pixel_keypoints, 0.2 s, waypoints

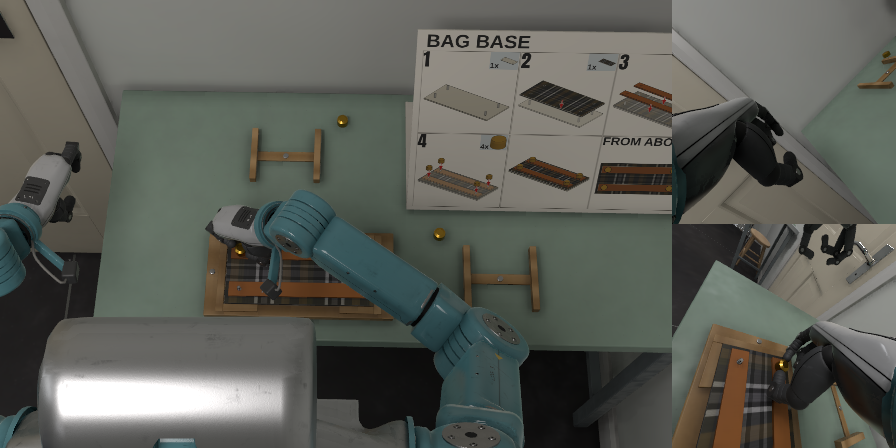R -139 38 1383, 0 39 92, -86 -48 21, 10, tips 19 30 106, 19 64 108, 7 45 69. L -375 -57 1321, 9 -3 100, -18 98 4, 19, tips 17 -23 106, 17 -70 108, 6 -43 74. Base. Camera 1310, -1 -39 -92

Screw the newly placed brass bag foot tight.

R398488499412541500401531499t491506499i509493499m500500499 L206436500237460500242416500t500500500i500500499m500500500 B500499500
